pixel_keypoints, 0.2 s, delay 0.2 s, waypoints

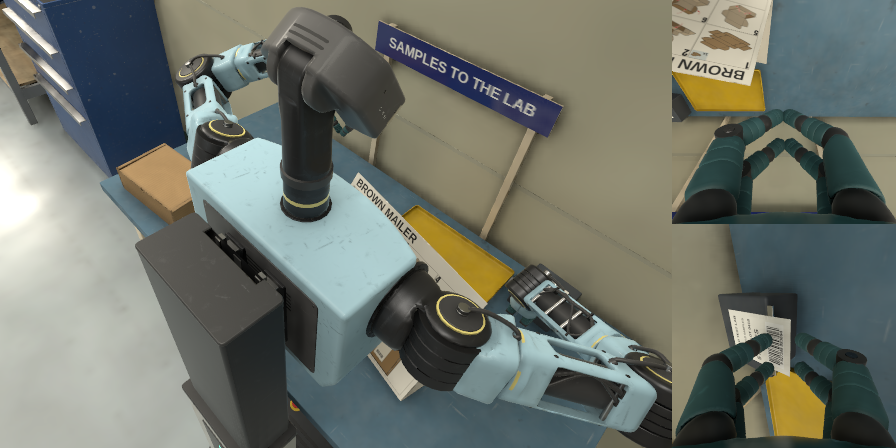R 456 187 1045, 39 30 87, -66 75 4, 23, tips 18 -19 131, 19 19 131, -19 20 131, -19 -19 131. L 24 -224 1014, 14 52 85, -70 -56 45, 0, tips 19 6 130, 19 -8 130, -19 -6 130, -19 8 130. Base. Camera 956, 6 -68 -73

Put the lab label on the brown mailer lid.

R695603516701606514691623514t500501500i500499500m500500500r500501500 L502289500t500499500i500504499m500503499r500497499 B500500500
